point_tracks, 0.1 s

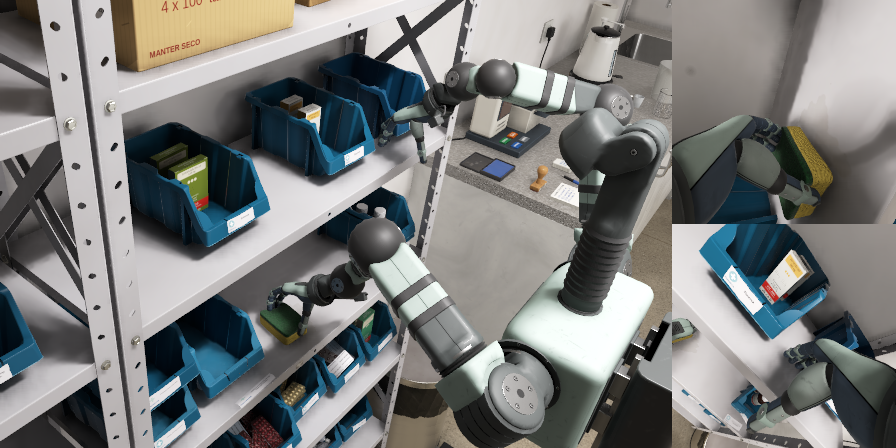R 135 -150 1348, -9 82 57, -79 -41 46, 81, tips 13 -10 103, 18 89 104, 3 90 105, -11 90 102. L -105 201 1435, -42 82 39, 64 57 -52, 77, tips 13 8 104, 17 -82 104, 4 -82 105, -10 -75 102. Camera 1012, 9 -82 -57
0: (410.7, 94.2, 1.281)
1: (422.6, 158.1, 1.325)
2: (381.1, 140.5, 1.372)
3: (0.013, -0.010, 0.103)
4: (0.018, 0.089, 0.104)
5: (0.003, 0.090, 0.105)
6: (-0.011, 0.090, 0.102)
10: (308.9, 272.0, 1.388)
11: (300.0, 330.8, 1.409)
12: (273.1, 301.8, 1.460)
13: (0.013, 0.008, 0.104)
14: (0.017, -0.082, 0.104)
15: (0.004, -0.082, 0.105)
16: (-0.010, -0.075, 0.102)

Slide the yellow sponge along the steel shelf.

0: (410.9, 94.1, 1.281)
1: (422.7, 158.0, 1.326)
2: (381.3, 140.4, 1.372)
10: (296.9, 277.9, 1.370)
11: (285.9, 335.0, 1.395)
12: (263.3, 310.1, 1.437)
13: (0.013, 0.004, 0.105)
14: (0.017, -0.079, 0.105)
15: (0.004, -0.079, 0.105)
16: (-0.011, -0.074, 0.102)
